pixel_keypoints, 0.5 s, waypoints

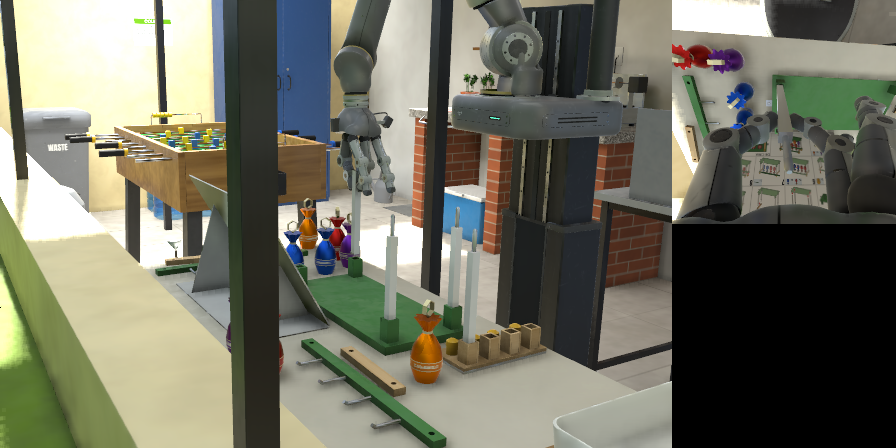R 49 -100 1720, 2 98 19, 49 16 -86, 10, tips 0 -19 175, 30 100 175, 0 15 177, -30 95 176. Base. Camera 551, 1 -97 -23

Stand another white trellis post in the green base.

R519368500517443498522444503t500511496i500500500m500483492r500500500
